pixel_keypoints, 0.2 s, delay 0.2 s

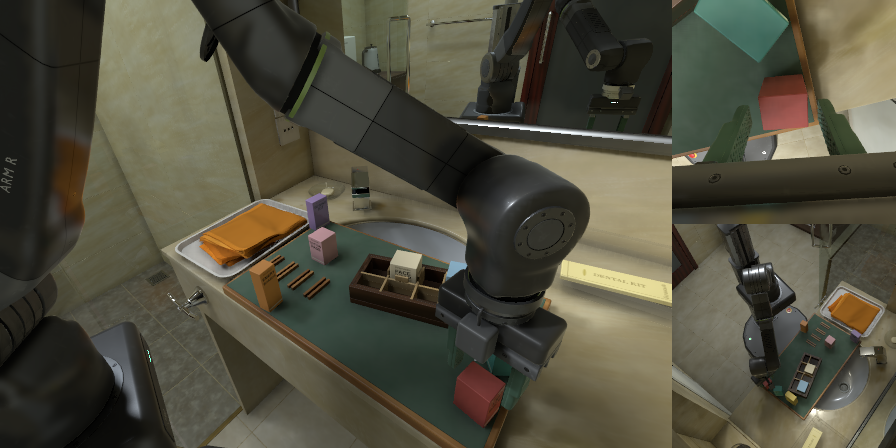R 173 180 393, 9 85 52, 63 36 -69, 59. Camera 463, -10 -85 -52

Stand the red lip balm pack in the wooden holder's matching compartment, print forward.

R656633531615708518671771532
